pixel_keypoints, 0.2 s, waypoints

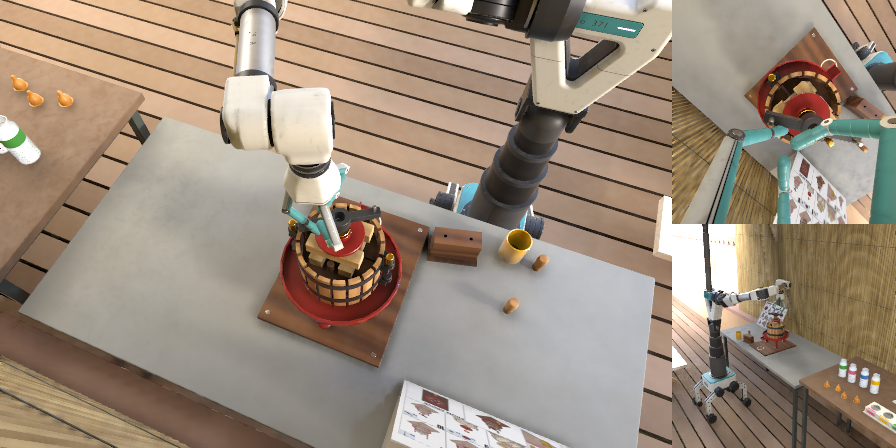R -32 10 862, 3 48 88, 100 5 -6, 9, tips 0 1 200, 14 8 146, -14 8 146. Base. Camera 1091, -2 -48 -88

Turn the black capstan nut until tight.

R477417530471473526490475526t500498501i500500501m500500500 B500500500
